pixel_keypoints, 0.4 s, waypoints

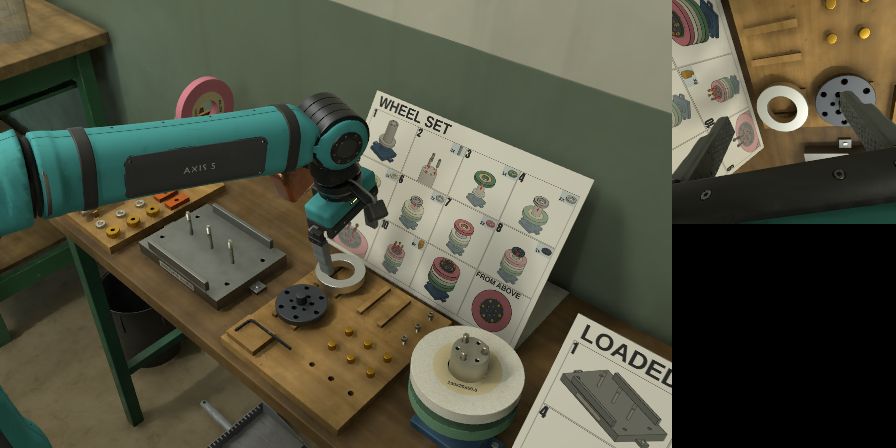R 21 30 1037, 13 68 72, -63 62 -47, 104. Base. Camera 1644, 0 -78 -62

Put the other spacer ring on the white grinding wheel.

R503443584507496581499567551 B500500500
